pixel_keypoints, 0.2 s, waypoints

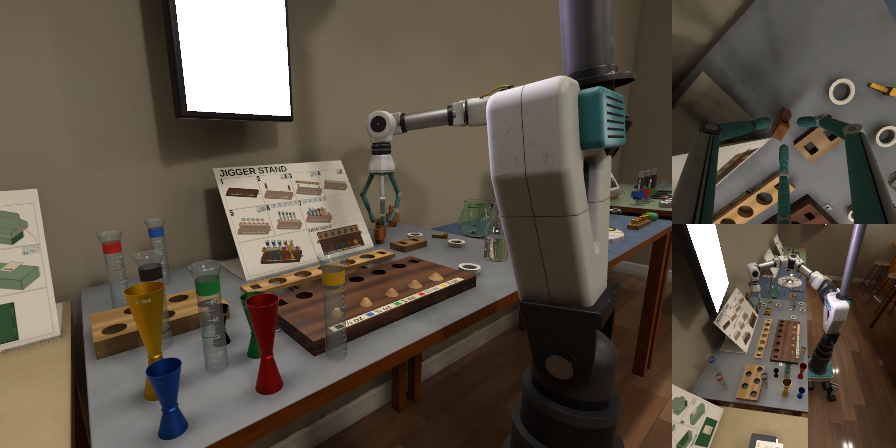R 145 -13 1122, 4 98 20, 82 9 -56, 46, tips 0 -29 200, 26 15 200, -25 15 199. Base. Camera 308, -3 -98 -21

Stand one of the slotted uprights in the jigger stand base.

R544448505535502505554505505t500500500i500499500m500500500 B500500500
